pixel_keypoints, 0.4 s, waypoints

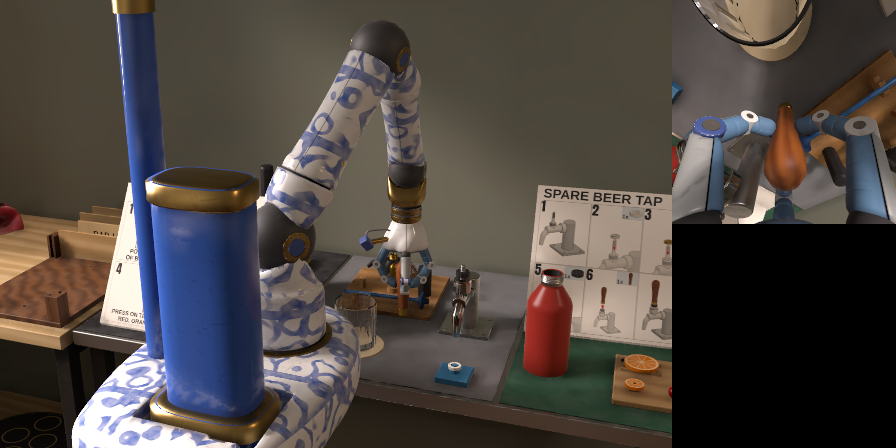R 137 131 1710, 0 94 33, 4 -33 94, 23, tips 0 -19 132, 18 11 132, -17 9 132. Base. Camera 786, -1 -94 -34

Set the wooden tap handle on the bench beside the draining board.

R567535506566621510566612502t500504497i490495494m508498496 B500500500
